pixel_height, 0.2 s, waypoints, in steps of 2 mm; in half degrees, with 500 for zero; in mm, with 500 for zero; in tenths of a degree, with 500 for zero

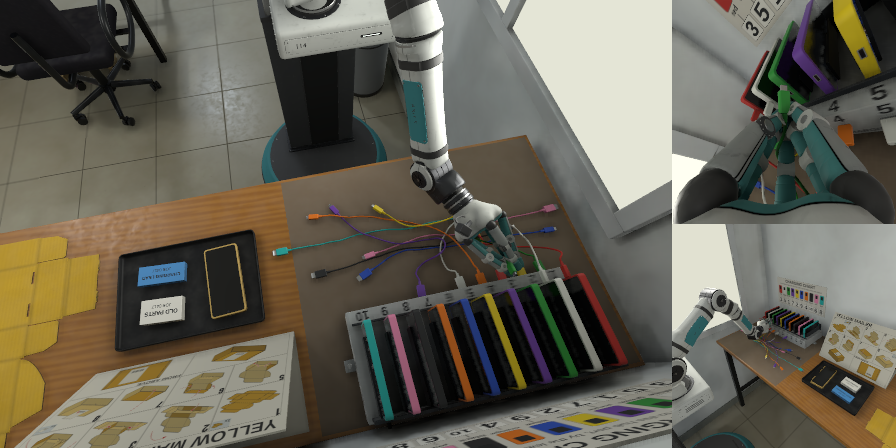R 345 677 196, 61 15 -78, 5 97 23, 0, tips 0 -6 149, 14 -5 152, 7 2 150, -1 10 151, -8 1 151. Base. Camera 1599, -2 92 39, 100 2 0

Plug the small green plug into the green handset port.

R503250463510503500501t500511494i481507490m488491493r506484492l516501492 B500500500
